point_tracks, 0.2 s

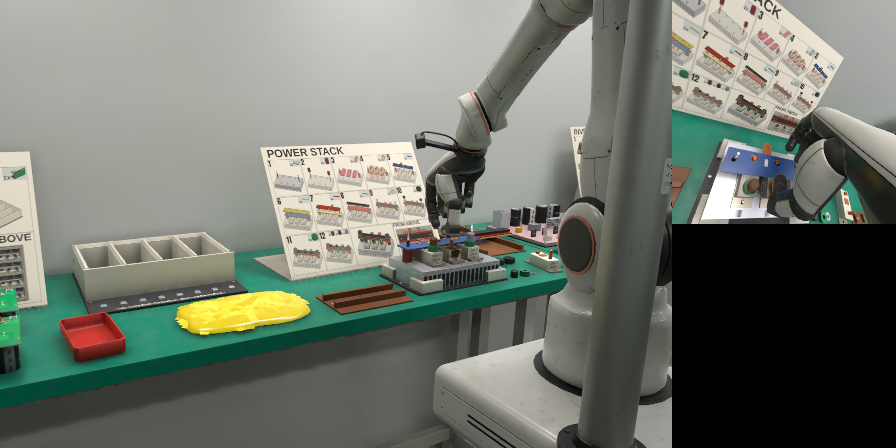R 225 18 1281, -2 98 20, -15 -20 97, 28, tips 23 32 155, 23 101 156, 9 62 105, -14 57 94, -30 56 85. Base. Camera 398, 2 -97 -22
0: (443.1, 175.8, 1.257)
1: (443.8, 234.0, 1.258)
2: (436.6, 229.2, 1.305)
3: (0.023, 0.032, 0.155)
4: (0.023, 0.101, 0.156)
5: (0.009, 0.062, 0.105)
6: (-0.014, 0.057, 0.094)
7: (-0.030, 0.056, 0.085)
base: (0.000, 0.000, 0.000)

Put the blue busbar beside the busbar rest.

0: (442.5, 181.7, 1.261)
1: (443.4, 239.8, 1.261)
2: (436.2, 234.8, 1.308)
3: (0.023, 0.032, 0.154)
4: (0.023, 0.102, 0.156)
5: (0.009, 0.062, 0.106)
